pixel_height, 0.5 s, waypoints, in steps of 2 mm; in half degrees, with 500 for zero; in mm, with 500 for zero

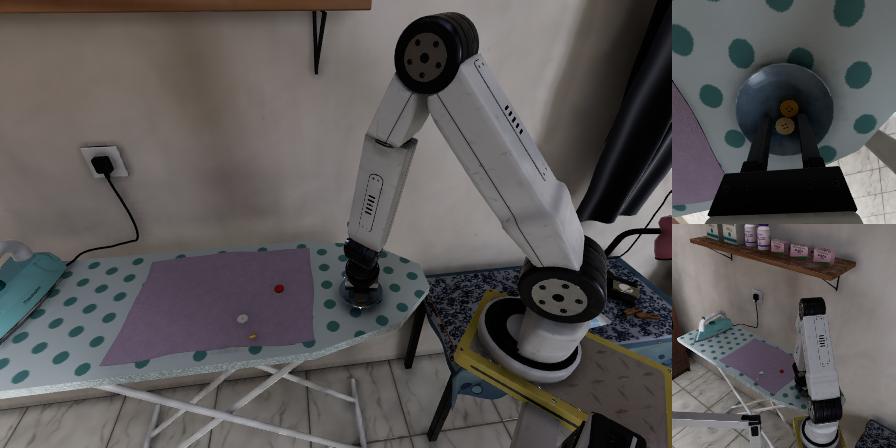R 57 581 510, 2 96 29, 100 0 -8, 30. Camera 1461, 0 60 80, 100 0 0

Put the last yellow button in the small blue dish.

R347290455501487500500
